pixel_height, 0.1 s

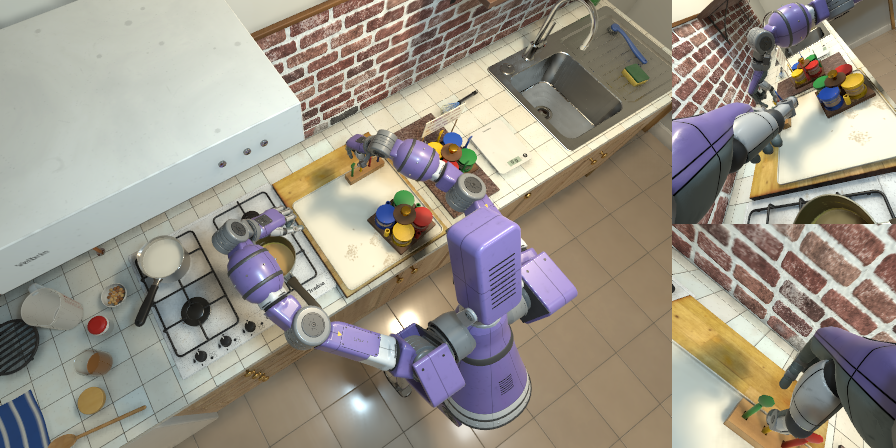R 75 1246 787, 1 100 -1, -64 1 77, 16, tips 15 24 124, 15 67 125, 6 43 74, -10 41 66. L -159 1113 446, 8 100 5, -64 9 -77, 0, tips 65 -95 80, 23 -80 105, 5 -84 111, -13 -79 106. Base. Camera 1411, 1 92 40, 100 -1 0

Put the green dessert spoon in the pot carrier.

R353159160501500501498t500503501i500498500m500501500r500500500 L279233299t500500500i500499500m500499500r500500500 B500500500
